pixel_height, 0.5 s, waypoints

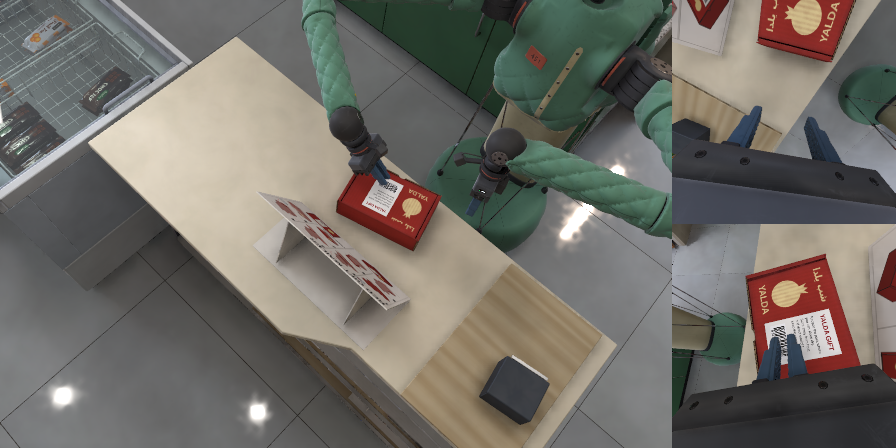R 203 1379 794, 55 79 -29, -47 0 -88, 10. L 421 1287 678, -8 98 -16, 47 18 87, 60. Base. Camera 1499, 5 90 43, 100 -5 0

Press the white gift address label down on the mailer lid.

R349147199520500537550 L474201212 B500500500
